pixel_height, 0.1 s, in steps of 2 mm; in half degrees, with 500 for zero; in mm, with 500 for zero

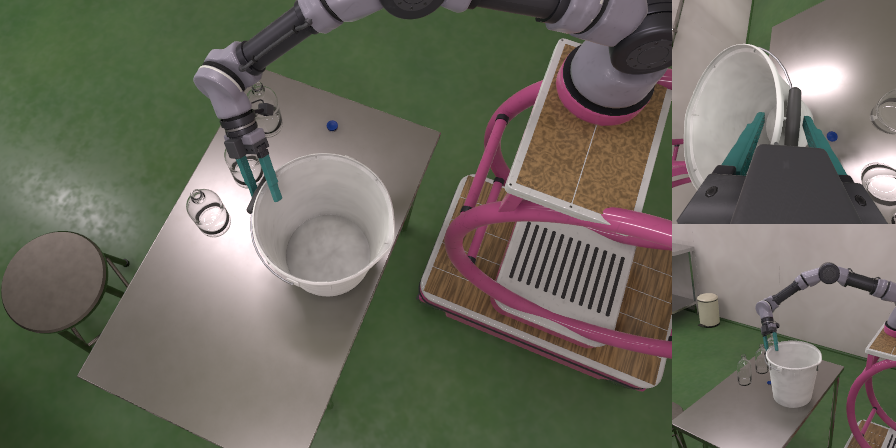R -172 1027 443, 25 71 -65, -76 56 32, 56. Camera 1971, -3 94 34, 100 3 0

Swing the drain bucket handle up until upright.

R264191478500500500500
